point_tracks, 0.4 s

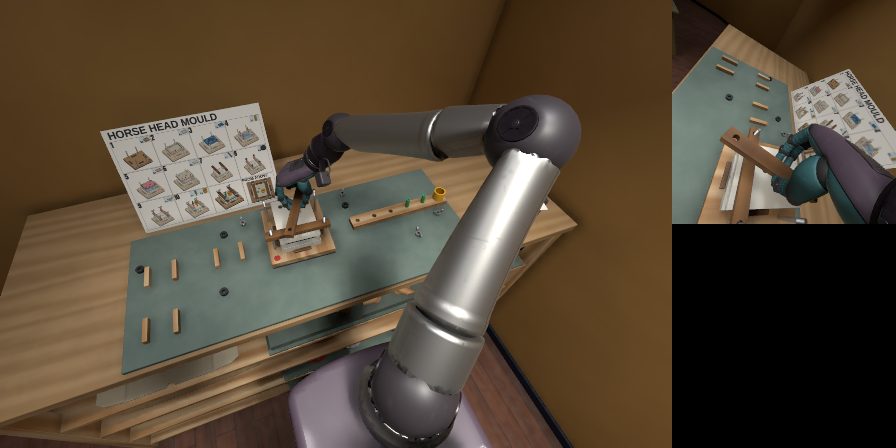R -103 -53 787, 0 62 78, -100 -6 5, 17, tips 15 30 124, 24 62 125, 6 62 125, -10 42 56, -22 42 51. Base. Camera 751, 0 -62 -78
0: (289.0, 166.3, 0.693)
1: (301.8, 202.7, 0.786)
2: (287.5, 201.9, 0.788)
3: (0.015, 0.030, 0.124)
4: (0.024, 0.062, 0.125)
5: (0.006, 0.062, 0.125)
6: (-0.010, 0.042, 0.056)
7: (-0.022, 0.042, 0.051)
base: (0.000, 0.000, 0.000)

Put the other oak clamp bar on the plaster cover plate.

0: (286.0, 153.2, 0.717)
1: (294.7, 191.7, 0.806)
2: (289.3, 187.4, 0.816)
3: (0.017, 0.047, 0.119)
4: (0.023, 0.055, 0.123)
5: (0.006, 0.053, 0.122)
7: (-0.021, 0.041, 0.051)
